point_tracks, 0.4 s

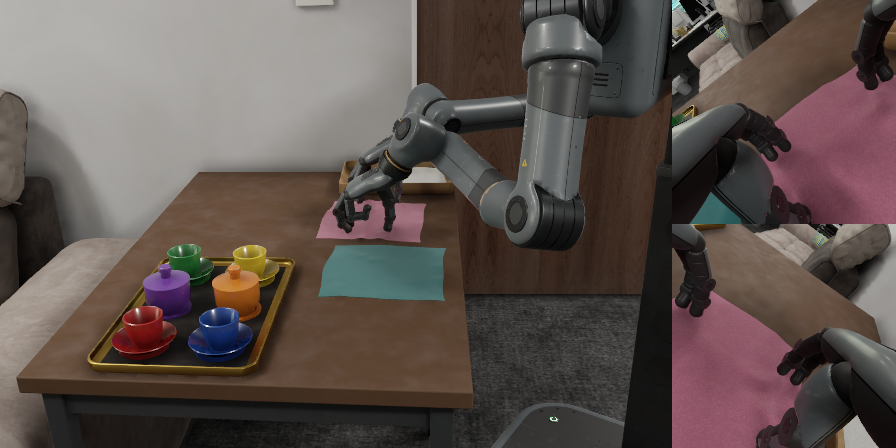R 91 -60 1605, 2 96 28, -99 -1 13, 60, tips 17 9 124, 27 85 125, 6 85 125, -13 40 67. L 63 0 1466, 7 88 47, 97 5 -23, 60, tips 17 -8 123, 27 -85 125, 6 -85 125, -13 -40 67. Base. Camera 584, -4 -92 -38
0: (376.6, 139.7, 1.571)
1: (395.6, 195.1, 1.599)
2: (358.5, 194.8, 1.610)
3: (0.017, 0.009, 0.124)
4: (0.027, 0.085, 0.125)
5: (0.006, 0.085, 0.125)
6: (-0.013, 0.040, 0.067)
10: (363.9, 167.1, 1.409)
11: (387.0, 223.8, 1.457)
12: (347.1, 221.9, 1.475)
13: (0.017, -0.008, 0.123)
14: (0.027, -0.085, 0.125)
15: (0.006, -0.085, 0.125)
16: (-0.013, -0.040, 0.067)
base: (0.000, 0.000, 0.000)

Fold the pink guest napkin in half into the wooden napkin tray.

0: (376.9, 142.1, 1.573)
1: (395.7, 197.4, 1.601)
2: (358.7, 196.9, 1.612)
4: (0.027, 0.084, 0.126)
6: (-0.013, 0.040, 0.066)
10: (363.9, 169.8, 1.412)
11: (386.9, 226.3, 1.459)
12: (347.2, 224.4, 1.477)
16: (-0.013, -0.041, 0.066)
